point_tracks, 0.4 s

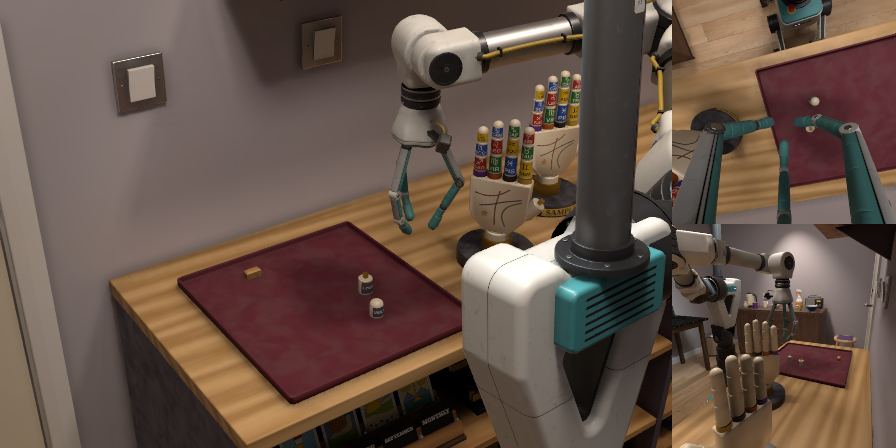R 129 -4 1465, 2 87 49, -99 -7 15, 35, tips 0 -24 200, 21 12 199, -21 12 199. Base. Camera 873, -1 -87 -49
0: (418.0, 152.2, 1.406)
1: (433.1, 221.5, 1.461)
2: (398.5, 219.2, 1.470)
3: (0.000, -0.024, 0.200)
4: (0.021, 0.012, 0.199)
5: (-0.021, 0.012, 0.199)
base: (0.000, 0.000, 0.000)

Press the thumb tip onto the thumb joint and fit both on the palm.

0: (379.9, 209.5, 1.401)
1: (395.6, 274.9, 1.462)
2: (360.9, 276.2, 1.459)
